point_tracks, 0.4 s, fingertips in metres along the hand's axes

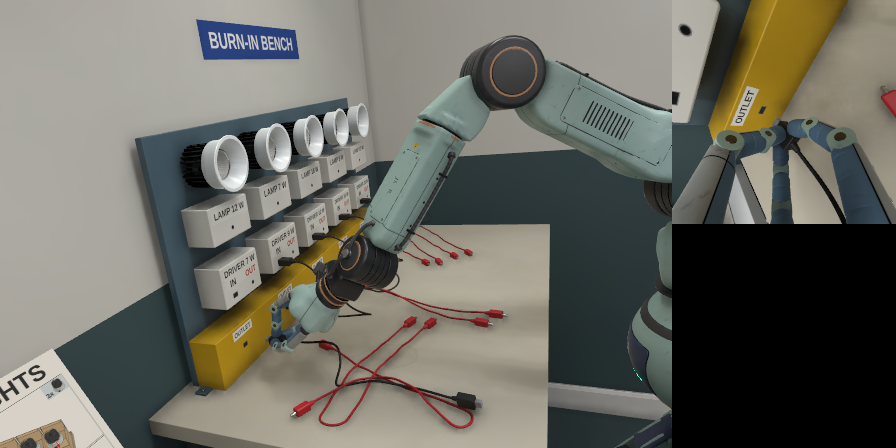R -105 208 910, -62 59 52, 65 75 -7, 9, tips 0 -7 143, 14 5 145, -15 4 145. Base. Camera 1298, -13 -95 -27
0: (317.3, 302.4, 0.847)
1: (273.7, 328.8, 0.911)
2: (283.7, 340.7, 0.909)
3 thumb: (0.000, -0.007, 0.143)
4 index: (0.014, 0.005, 0.145)
5 middle: (-0.015, 0.004, 0.145)
base: (0.000, 0.000, 0.000)

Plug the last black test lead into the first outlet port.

0: (308.5, 308.7, 0.852)
1: (263.9, 333.2, 0.915)
2: (274.8, 346.5, 0.913)
3 thumb: (0.000, -0.003, 0.142)
4 index: (-0.020, -0.004, 0.120)
5 middle: (0.019, -0.004, 0.121)
